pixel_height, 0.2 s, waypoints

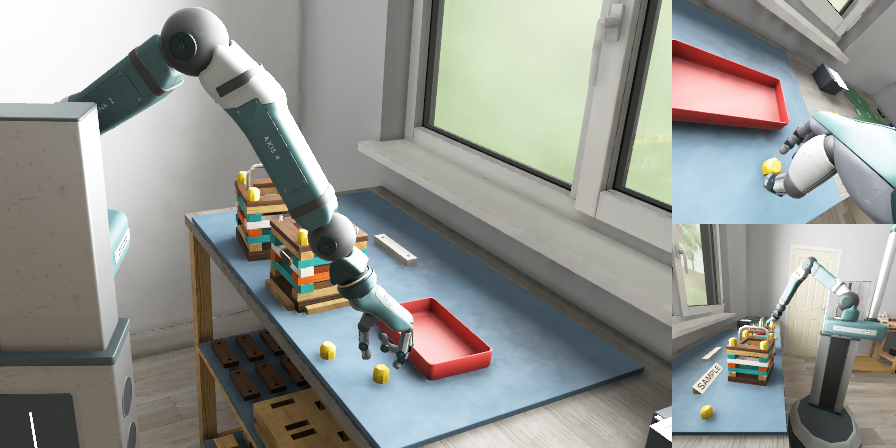R 99 659 1013, -10 99 7, 96 12 -27, 23, tips 15 21 124, 15 73 126, 6 43 74. Base. Camera 714, 1 38 92, 100 -3 0

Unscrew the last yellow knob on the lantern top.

R378331089496490499489t500505499i501494499m500500499 B500500500
